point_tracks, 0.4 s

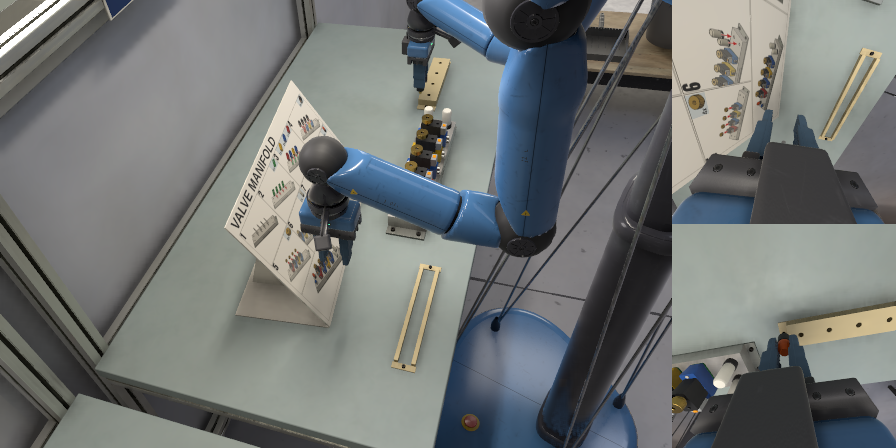R 216 -368 1499, 8 67 74, 31 -72 62, 17. L -1 54 1059, 8 67 73, 96 15 -24, 33. Base. Camera 953, -9 -68 -73
0: (420.6, 36.8, 1.410)
1: (417.9, 83.3, 1.487)
2: (421.1, 75.2, 1.510)
10: (328.3, 206.6, 0.971)
11: (348.3, 255.1, 1.053)
12: (320.5, 250.4, 1.066)
base: (0.000, 0.000, 0.000)

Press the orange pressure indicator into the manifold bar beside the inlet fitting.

0: (396.9, 56.5, 1.352)
1: (396.2, 102.0, 1.434)
2: (398.2, 97.2, 1.447)
10: (328.0, 206.9, 0.971)
11: (348.1, 255.3, 1.053)
12: (320.2, 250.6, 1.066)
